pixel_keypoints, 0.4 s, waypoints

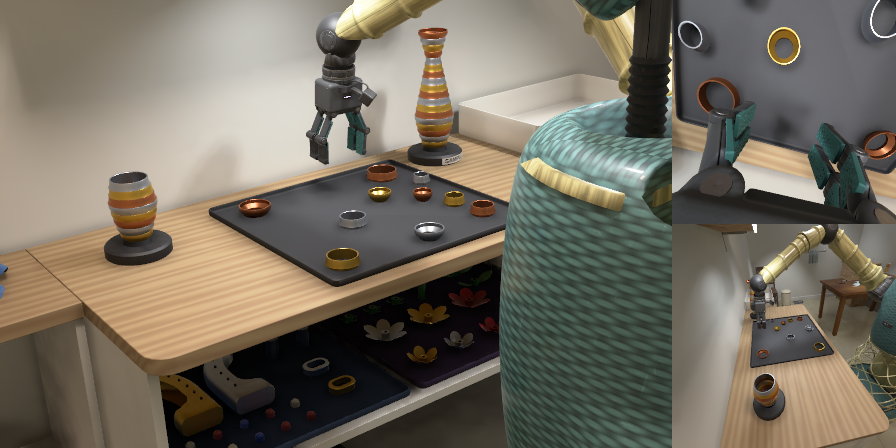R 4 -147 1932, -1 90 43, -82 24 -52, 78. Camera 669, -5 -93 -37

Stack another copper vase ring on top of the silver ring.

R542306537560382535522397537
